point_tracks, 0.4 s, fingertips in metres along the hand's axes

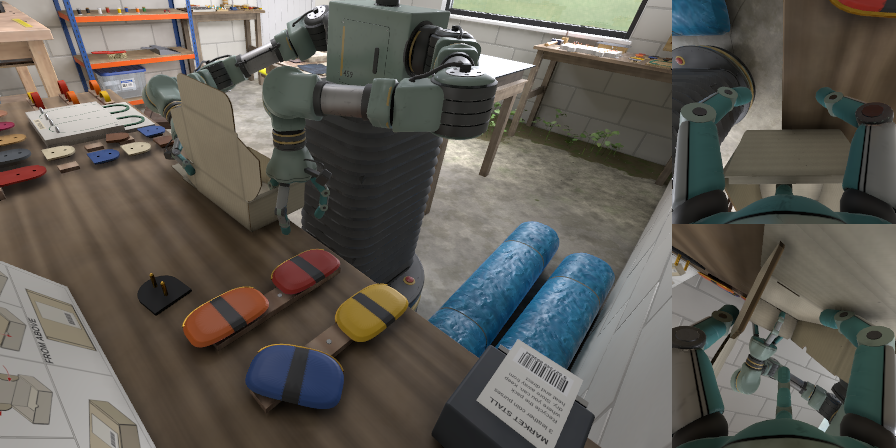R -282 -145 823, 63 74 -22, 67 -39 63, 102, tips 0 -63 147, 46 26 146, -53 31 147. L -84 -18 723, 0 84 54, -25 53 -81, 83, tips 0 48 147, 42 -24 147, -44 -25 146. Base. Camera 1242, 6 -80 -59
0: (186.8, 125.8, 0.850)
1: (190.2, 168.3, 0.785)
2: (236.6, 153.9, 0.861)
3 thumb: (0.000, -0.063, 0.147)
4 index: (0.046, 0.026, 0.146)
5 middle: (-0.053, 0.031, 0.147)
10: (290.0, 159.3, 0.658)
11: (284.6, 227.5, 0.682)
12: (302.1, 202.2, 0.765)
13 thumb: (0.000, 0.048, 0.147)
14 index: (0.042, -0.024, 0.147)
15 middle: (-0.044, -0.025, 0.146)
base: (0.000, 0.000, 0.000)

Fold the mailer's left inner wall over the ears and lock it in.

0: (188.8, 132.4, 0.862)
1: (185.7, 176.6, 0.787)
2: (242.5, 159.0, 0.883)
3 thumb: (0.000, -0.060, 0.147)
4 index: (0.097, 0.040, 0.129)
10: (285.6, 154.0, 0.659)
11: (280.7, 222.1, 0.683)
12: (298.3, 197.5, 0.766)
13 thumb: (0.000, 0.056, 0.147)
14 index: (0.049, -0.028, 0.147)
15 middle: (-0.028, -0.022, 0.146)
